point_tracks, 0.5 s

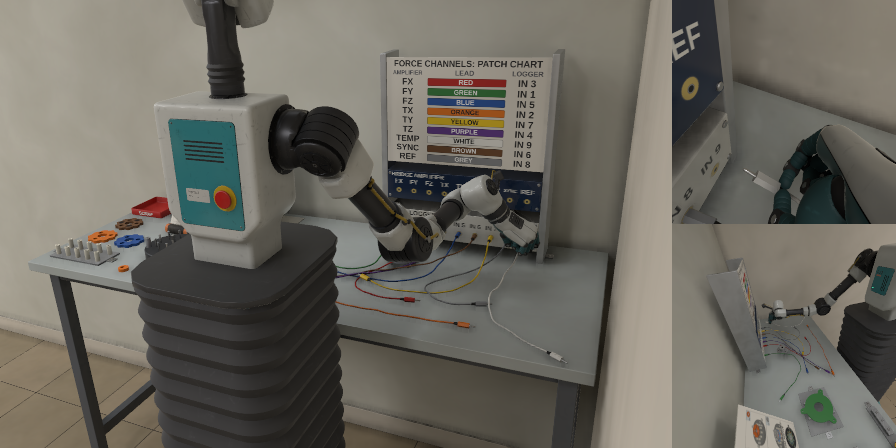R 485 70 1598, 15 70 70, 89 20 -40, 0, tips 18 36 107, 19 52 108, 7 45 65, -11 43 58, -22 42 53. Base. Camera 736, -5 -93 -36
0: (521.9, 217.2, 1.515)
1: (515.4, 248.7, 1.602)
2: (523.1, 250.4, 1.594)
3: (0.018, 0.036, 0.107)
4: (0.019, 0.052, 0.108)
5: (0.007, 0.045, 0.065)
6: (-0.011, 0.043, 0.058)
7: (-0.022, 0.042, 0.053)
base: (0.000, 0.000, 0.000)

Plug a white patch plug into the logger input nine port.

0: (523.0, 224.0, 1.538)
1: (516.4, 254.6, 1.626)
2: (524.2, 256.4, 1.618)
3: (0.018, 0.040, 0.105)
4: (0.020, 0.048, 0.106)
6: (-0.011, 0.042, 0.058)
7: (-0.021, 0.042, 0.053)
